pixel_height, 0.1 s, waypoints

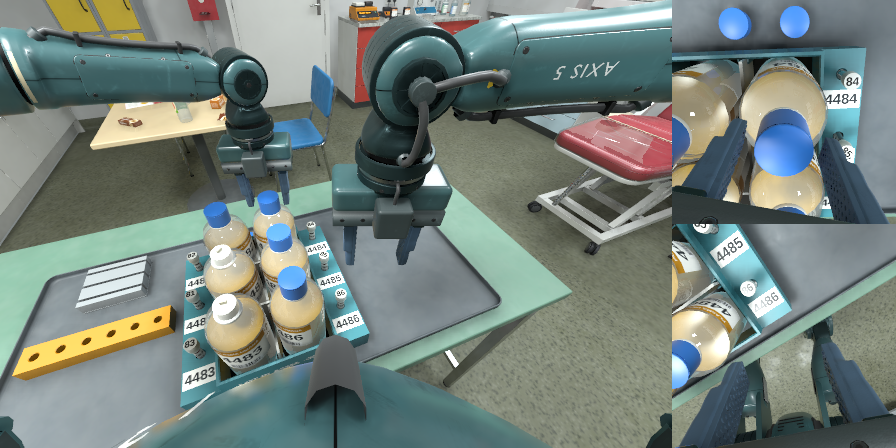R 52 265 211, 0 100 0, 100 0 1, 56. L -129 317 388, 0 100 1, 100 0 9, 56. Base. Head 0 45. Camera 530, 0 71 71, 100 0 0

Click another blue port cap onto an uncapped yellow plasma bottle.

R375252265501499500500 L267194218499500500500 B500500500
